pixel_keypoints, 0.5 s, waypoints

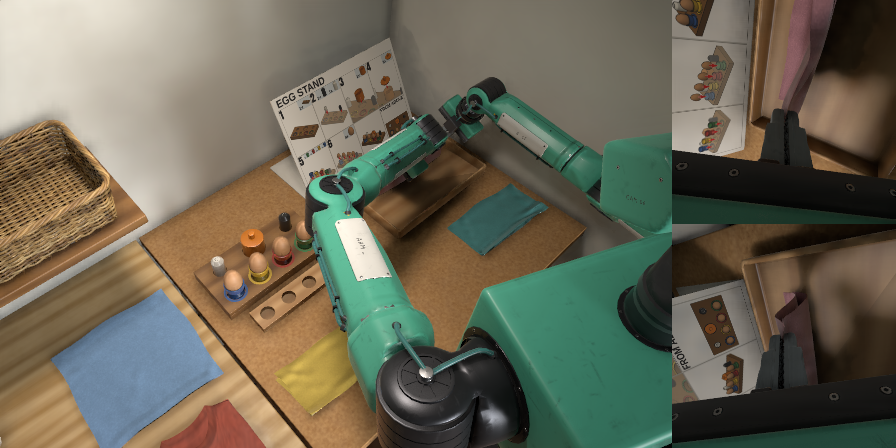R 292 -243 1413, -31 30 90, 60 80 -6, 2. L 138 -134 1335, -32 31 90, 59 80 -7, 2. Base. Camera 1070, 1 -62 -79

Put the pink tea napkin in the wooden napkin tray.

R636362510609386510616400509 L581420509562452509559445508 B500500500
